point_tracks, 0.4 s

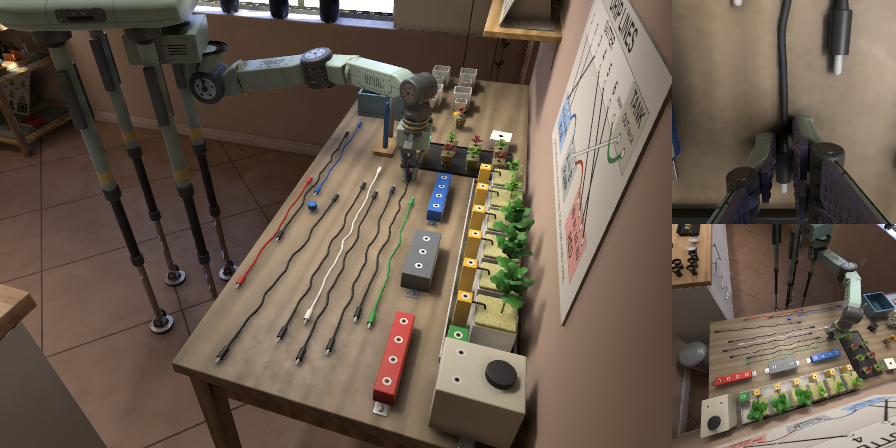R 205 -140 1285, 2 76 65, -95 -19 26, 11. Base. Camera 724, -1 -78 -63
0: (413.1, 134.1, 1.206)
1: (414.9, 173.3, 1.281)
2: (403.8, 171.5, 1.289)
base: (0.000, 0.000, 0.000)

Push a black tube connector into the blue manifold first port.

0: (413.6, 128.4, 1.195)
1: (413.5, 167.9, 1.271)
2: (406.2, 166.9, 1.276)
